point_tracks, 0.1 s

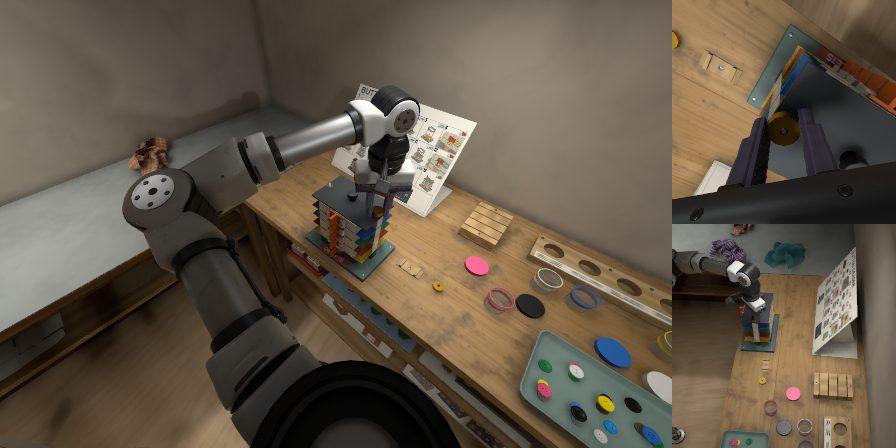R 94 -30 585, 0 68 73, -100 2 -2, 26. Base. Head 10 47. Camera 594, 0 -68 -73
0: (383.8, 164.7, 0.497)
1: (386.7, 209.3, 0.586)
2: (366.2, 209.8, 0.585)
base: (0.000, 0.000, 0.000)
head: (0.169, 0.822)

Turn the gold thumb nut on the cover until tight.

0: (383.9, 164.7, 0.497)
1: (384.5, 209.4, 0.586)
2: (368.5, 209.7, 0.585)
head: (0.172, 0.821)
